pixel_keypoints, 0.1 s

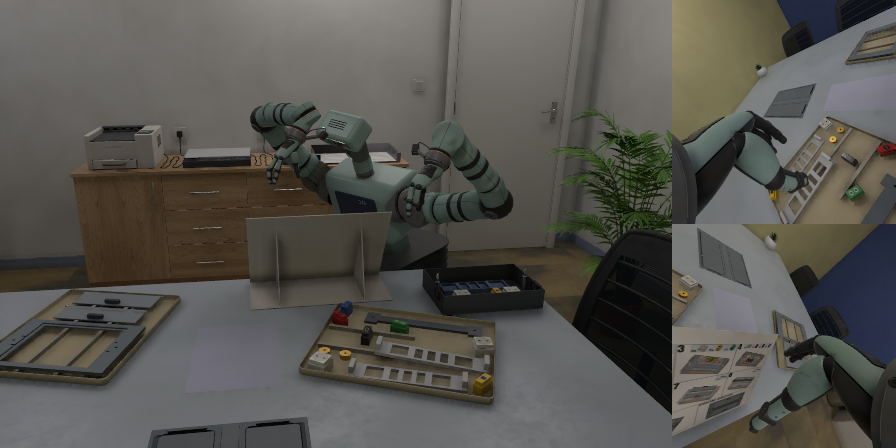R -149 -136 1679, 0 95 31, -70 22 -68, 81, tips 13 -10 103, 18 89 104, 3 90 105. L 190 -34 1368, -16 93 34, 49 -23 84, 32, tips 12 -9 104, 13 -69 105, 5 -37 62. Base. Camera 742, 0 -95 -31

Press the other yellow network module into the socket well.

R448371500 L616437452598503453597512453t500500500i500500500m500500499 B500500500
